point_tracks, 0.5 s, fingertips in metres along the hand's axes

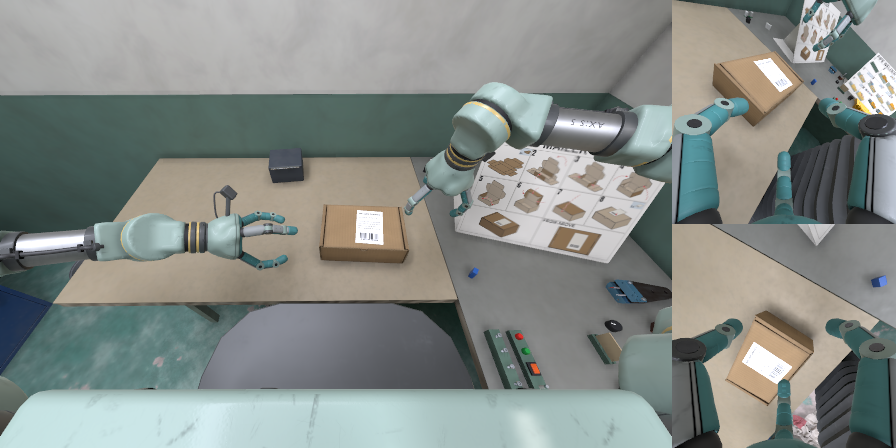R 228 -57 557, 1 41 91, -5 91 -41, 104, tips 0 -60 147, 52 30 147, -52 30 146. L -117 28 516, 87 2 49, 47 -27 -84, 89, tips 0 52 147, 46 -26 146, -45 -26 147. Base. Head 0 52. Camera 602, 0 -61 -79
0: (451.8, 167.9, 0.448)
1: (426.5, 177.9, 0.582)
2: (432.7, 222.5, 0.532)
3 thumb: (0.000, -0.060, 0.147)
4 index: (0.052, 0.030, 0.147)
5 middle: (-0.052, 0.030, 0.146)
10: (222.9, 236.1, 0.458)
11: (289.9, 229.6, 0.471)
12: (276.2, 240.4, 0.562)
13 thumb: (0.000, 0.052, 0.147)
14 index: (0.046, -0.026, 0.146)
15 middle: (-0.045, -0.026, 0.147)
base: (0.000, 0.000, 0.000)
head: (0.000, 0.909)

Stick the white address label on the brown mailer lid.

done
